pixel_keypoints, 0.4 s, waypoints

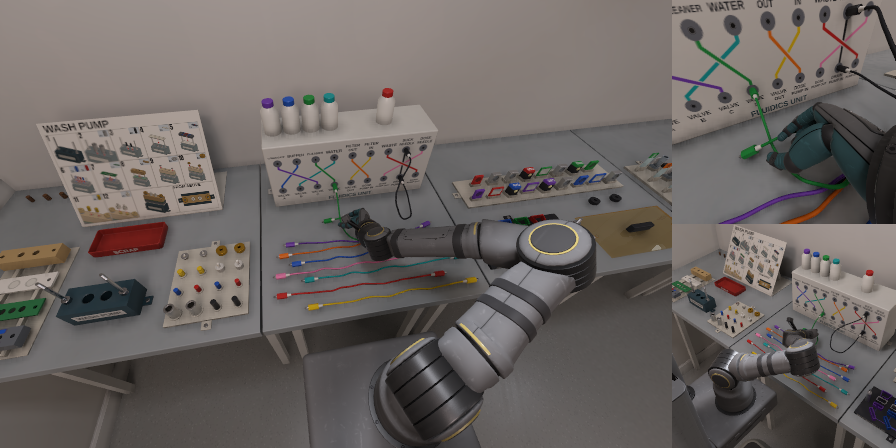R 24 -10 824, -67 11 74, 53 -62 57, 12, tips 12 22 104, 13 56 106, 6 37 62. Base. Head -10 51. Camera 676, 0 -63 -78

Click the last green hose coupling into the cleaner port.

R535490517502496518507491511t500500500i500500500m500500500 B500500500
